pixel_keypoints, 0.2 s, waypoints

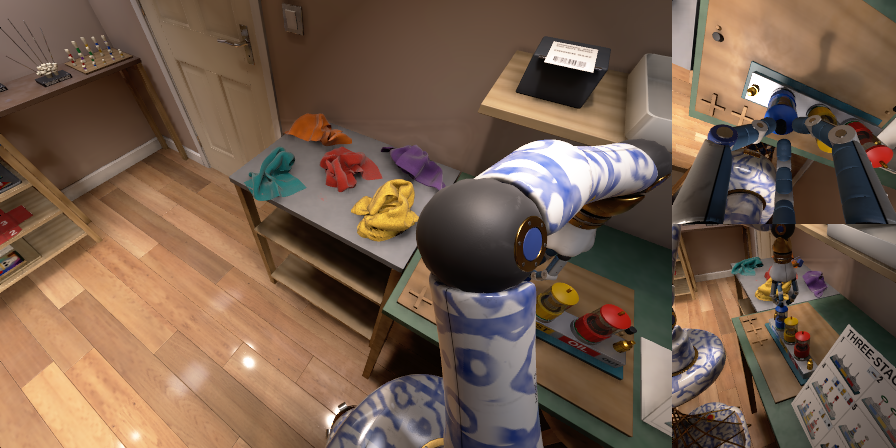R 395 80 584, -1 62 78, 78 50 -38, 22, tips 0 -19 146, 17 10 146, -16 9 146. Base. Camera 682, 0 -63 -78

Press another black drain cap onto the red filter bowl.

R749500480694545486720564483t500497500i502501500m497501500 B500500500
